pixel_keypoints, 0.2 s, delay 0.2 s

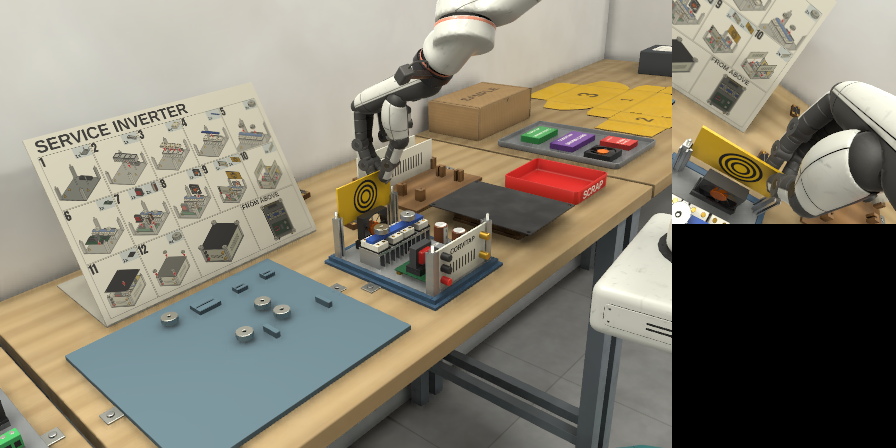R 76 -91 1109, 0 89 45, -70 -33 64, 0, tips 21 56 176, 34 75 177, 8 75 177, -15 61 79, -31 60 72. Base. Camera 512, -7 -90 -42

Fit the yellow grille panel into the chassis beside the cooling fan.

R545355515548456515540450515t502522491i497489496m499490495r500500500l501500500 B500500500
